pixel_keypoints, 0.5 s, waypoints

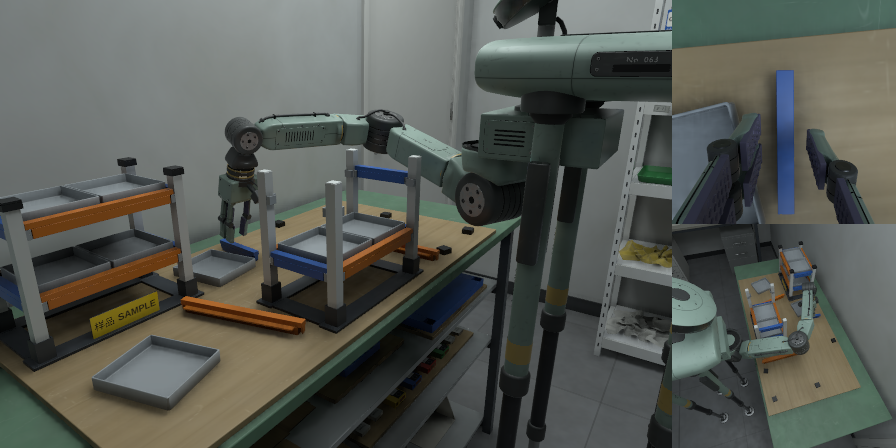R -248 16 1196, -17 87 47, 68 -24 70, 36. Base. Camera 461, -1 -95 -31

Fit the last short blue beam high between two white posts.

R404452506392520508407513504 B500500500
